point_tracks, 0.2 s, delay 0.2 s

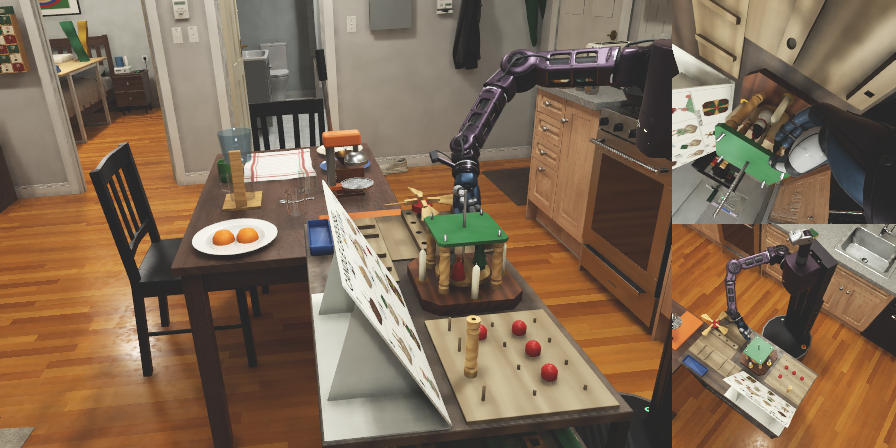R 286 -32 1215, -16 37 -91, 5 93 37, 19, tips 12 23 104, 20 55 105, 5 55 105, -8 34 56, -18 33 50. Base. Camera 617, -5 -91 -40
0: (458.6, 191.8, 1.325)
1: (461.6, 200.5, 1.208)
2: (460.9, 216.8, 1.222)
3: (0.012, 0.023, 0.104)
4: (0.020, 0.055, 0.105)
5: (0.005, 0.055, 0.105)
6: (-0.008, 0.034, 0.056)
7: (-0.018, 0.033, 0.050)
base: (0.000, 0.000, 0.000)

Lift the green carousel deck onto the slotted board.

0: (458.4, 196.9, 1.294)
1: (461.1, 206.3, 1.178)
2: (460.4, 222.9, 1.192)
3: (0.013, 0.024, 0.104)
6: (-0.008, 0.034, 0.055)
7: (-0.018, 0.034, 0.050)
